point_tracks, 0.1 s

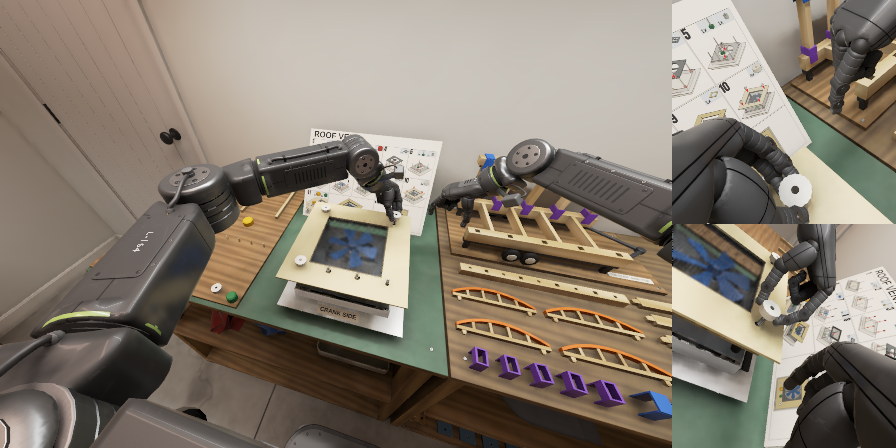R 281 -17 568, 0 73 68, -82 -39 42, 46, tips 13 -1 105, 13 79 105, 5 36 62, -8 34 55, -18 33 50. L 151 -25 582, 26 89 37, -52 45 -72, 16, tips 12 -24 104, 20 -55 105, 6 -51 106, -8 -36 47, -18 -35 43. Base. Camera 543, 0 -73 -68
0: (464.5, 174.6, 0.486)
1: (459.7, 221.3, 0.554)
2: (432.9, 211.5, 0.582)
3: (0.013, -0.001, 0.105)
4: (0.013, 0.079, 0.105)
5: (0.005, 0.036, 0.062)
6: (-0.008, 0.034, 0.055)
7: (-0.018, 0.033, 0.050)
10: (384.7, 168.2, 0.538)
11: (390.7, 216.6, 0.569)
12: (395.4, 210.6, 0.595)
13: (0.012, -0.024, 0.104)
14: (0.020, -0.055, 0.105)
15: (0.006, -0.051, 0.106)
16: (-0.008, -0.036, 0.047)
17: (-0.018, -0.035, 0.043)
base: (0.000, 0.000, 0.000)

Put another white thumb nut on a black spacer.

0: (464.5, 174.6, 0.486)
1: (459.7, 221.3, 0.554)
2: (433.0, 211.5, 0.582)
3: (0.013, 0.000, 0.105)
4: (0.013, 0.079, 0.106)
10: (383.6, 168.5, 0.540)
11: (391.6, 215.4, 0.575)
12: (394.4, 211.9, 0.591)
13: (0.015, -0.037, 0.100)
14: (0.018, -0.043, 0.102)
15: (0.005, -0.048, 0.104)
16: (-0.008, -0.036, 0.046)
